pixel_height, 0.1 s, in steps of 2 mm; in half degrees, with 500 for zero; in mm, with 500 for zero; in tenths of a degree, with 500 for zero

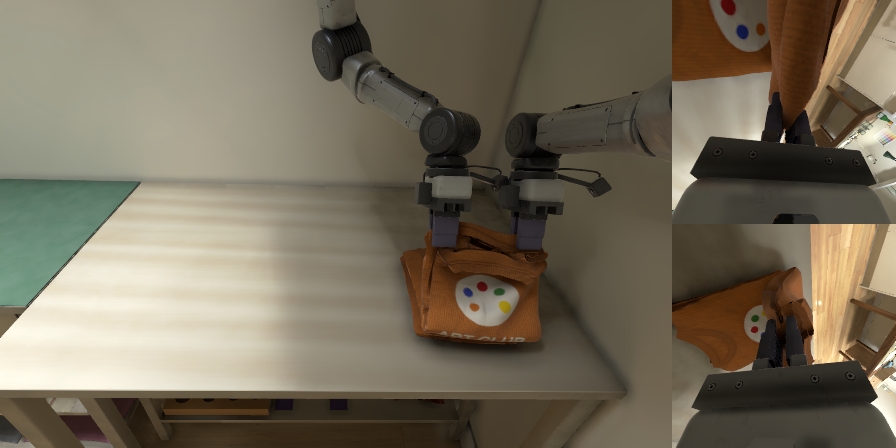R 331 357 473, 0 89 -46, -1 -46 -89, 9. L 190 356 474, 0 89 -46, -1 -46 -89, 8. Base. Camera 1308, 2 57 82, 100 -3 0

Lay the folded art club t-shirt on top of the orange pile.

R520240470500500500497 L439238471500500500496 B500500500
